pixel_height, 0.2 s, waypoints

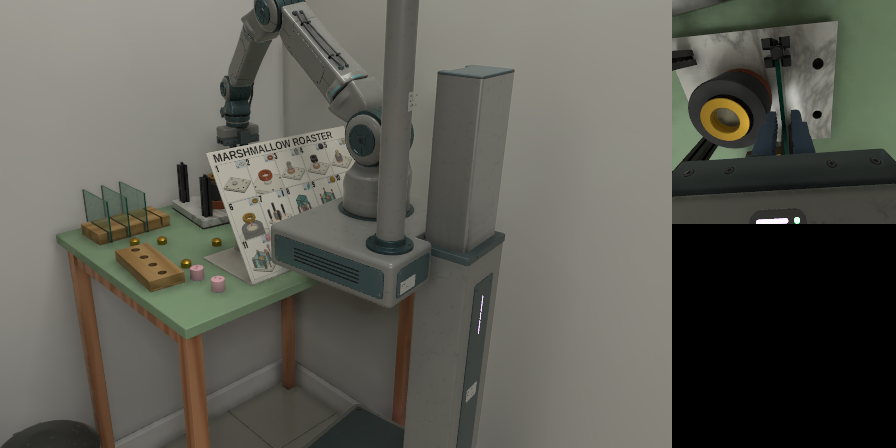R -268 496 1675, 0 100 -1, 79 1 61, 15. Base. Camera 617, 1 37 93, 100 -2 0

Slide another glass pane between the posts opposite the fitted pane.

R238163132501499500500 B500500500
